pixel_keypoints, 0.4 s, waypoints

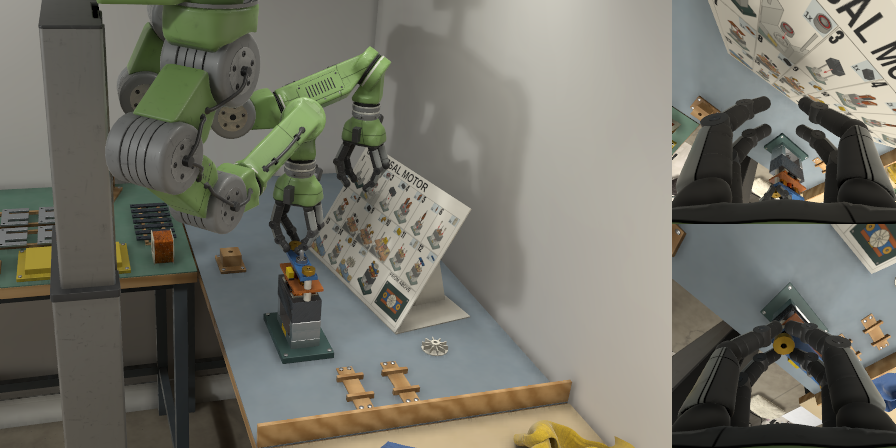R -79 37 1621, -6 91 41, 91 22 -34, 2, tips 19 -9 146, 18 9 147, -18 14 147, -18 -12 148. L 54 -96 1812, -7 91 41, 89 24 -38, 30, tips 19 23 147, 18 -23 147, -18 -23 147, -18 23 147. Base. Camera 1703, 7 -91 -42

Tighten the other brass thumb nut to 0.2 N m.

R463444500457527499464528502t500508497i500488495m500488496r500514494 L527358500532438501514431499i500500500m500500500r500500500
